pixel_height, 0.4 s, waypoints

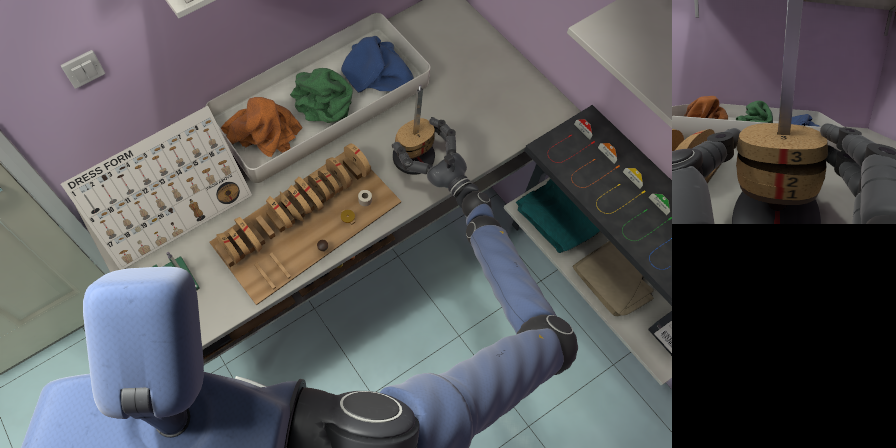R 146 1553 1056, -54 -1 84, 84 -2 54, 102, tips 0 -66 177, 15 57 178, -15 60 178. Base. Camera 1668, -5 89 45, 100 5 0

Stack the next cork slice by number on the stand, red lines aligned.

R418137113499500500504t500497500i500503500m500502500 B500500500
